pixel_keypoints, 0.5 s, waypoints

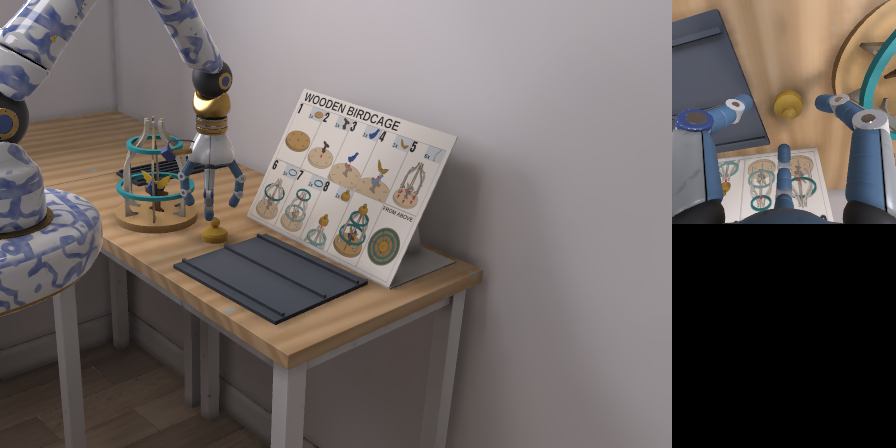R -246 -39 1613, -7 92 38, -7 -39 92, 80, tips 0 -48 147, 41 24 147, -41 24 147. Base. Camera 1478, 6 -92 -38

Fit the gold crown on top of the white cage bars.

R377395504375497502379466505t500500500i501500500m499500500 B500499500
